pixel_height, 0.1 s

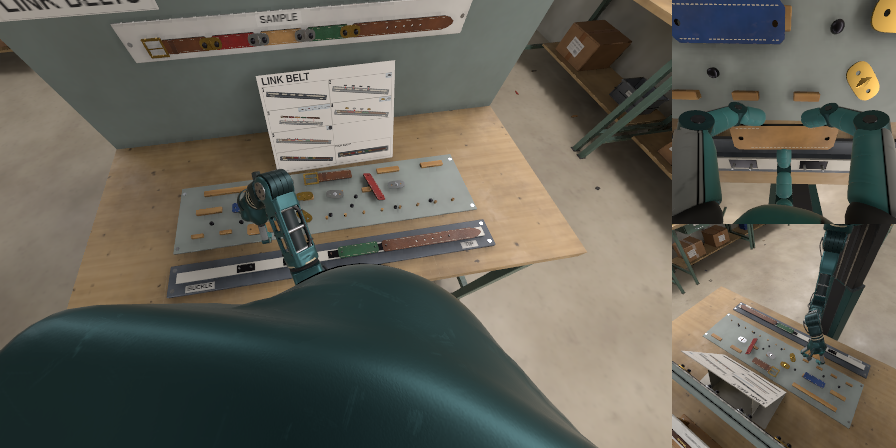R -199 667 342, -1 100 1, 94 1 -34, 47, tips 0 -32 140, 26 15 138, -28 16 139. Base. Head 19 62. Camera 713, 0 89 46, 100 0 0

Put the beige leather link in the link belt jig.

R285231045499500499485t500501500i498499499m504498498 B500500500 E499500
